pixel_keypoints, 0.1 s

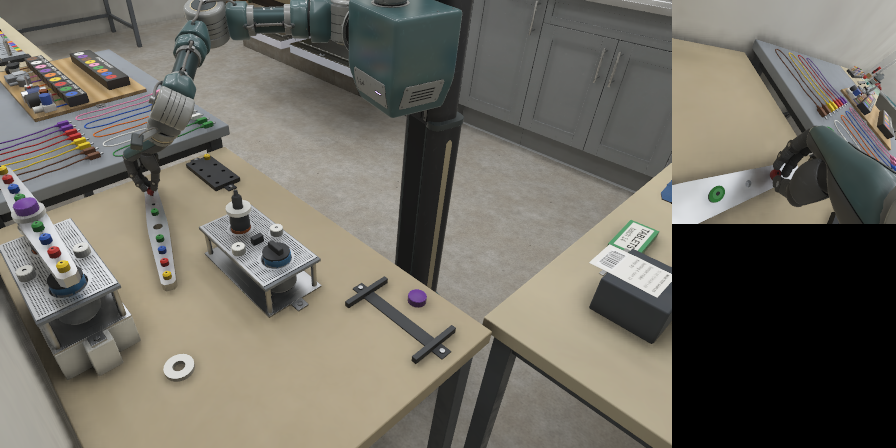R -429 -89 1142, 2 79 61, -94 -19 28, 4, tips 15 36 124, 24 56 126, 6 54 125, -10 40 66, -22 39 59. Base. Camera 1458, -1 -80 -60

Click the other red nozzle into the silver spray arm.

R300371500317442501310440499t501505499i499496499m500500500r500500496l501500498 B500500500
